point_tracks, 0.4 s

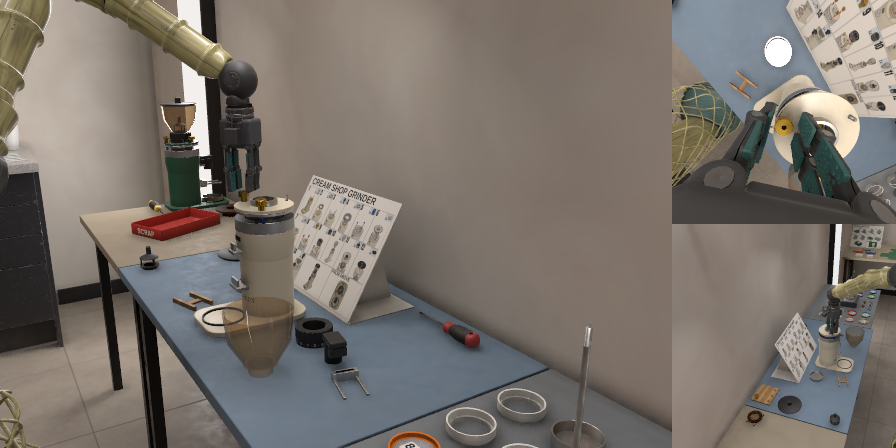R -214 -95 1403, 1 96 27, 94 8 -33, 32. Base. Camera 594, -1 -96 -27
0: (239.8, 129.5, 1.371)
1: (232.5, 181.1, 1.412)
2: (252.6, 182.4, 1.394)
base: (0.000, 0.000, 0.000)

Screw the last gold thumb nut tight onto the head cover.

0: (248.5, 118.0, 1.435)
1: (240.0, 168.4, 1.465)
2: (261.8, 167.9, 1.469)
